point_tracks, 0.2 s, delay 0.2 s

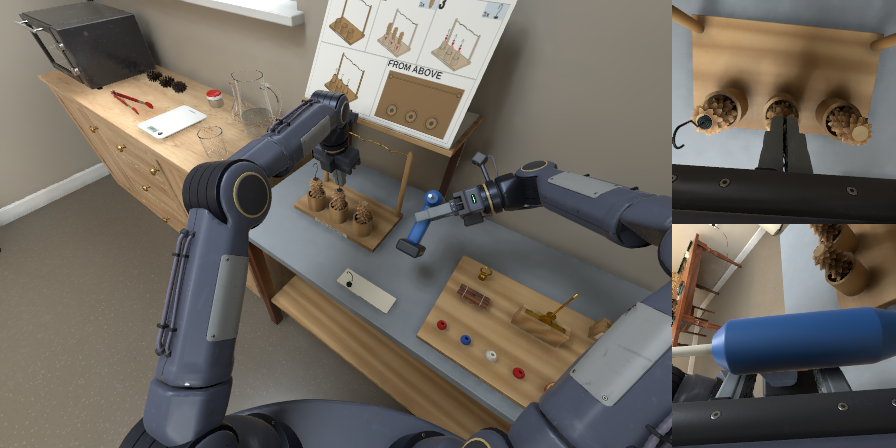R 196 -15 654, -87 28 40, 43 5 90, 47. L 12 -118 793, 12 54 83, 80 45 -41, 2. Base. Camera 650, 0 -67 -74
0: (479.8, 199.4, 0.606)
1: (419.9, 215.2, 0.624)
2: (424.8, 217.4, 0.684)
10: (334.0, 146.1, 0.693)
11: (342.7, 181.2, 0.788)
12: (336.4, 178.1, 0.797)
base: (0.000, 0.000, 0.000)

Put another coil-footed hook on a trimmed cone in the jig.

0: (480.0, 199.3, 0.606)
1: (420.1, 215.1, 0.624)
2: (424.8, 217.3, 0.683)
10: (334.0, 146.2, 0.692)
11: (347.1, 183.3, 0.782)
12: (332.1, 176.1, 0.803)
